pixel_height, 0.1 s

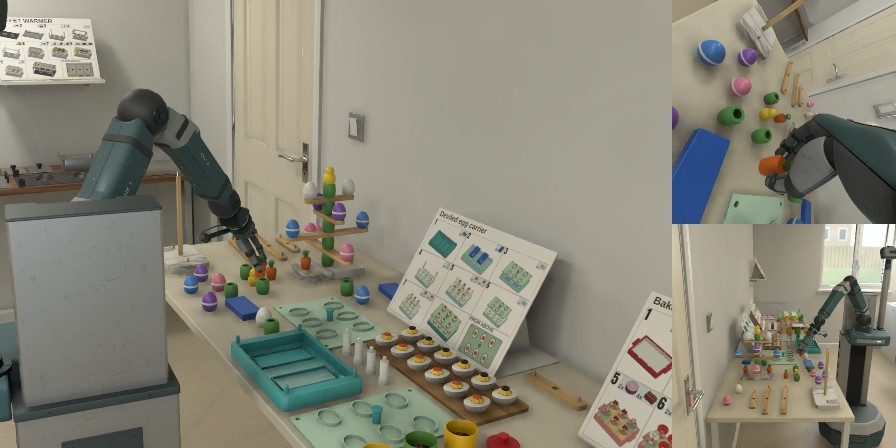R -183 634 1847, 42 91 1, -3 0 100, 24, tips 15 26 124, 21 65 125, 4 64 125. Base. Camera 745, 1 27 96, 100 -3 0

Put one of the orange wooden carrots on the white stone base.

R258264112500500500485t501513497i499491497m500496499 B563500502
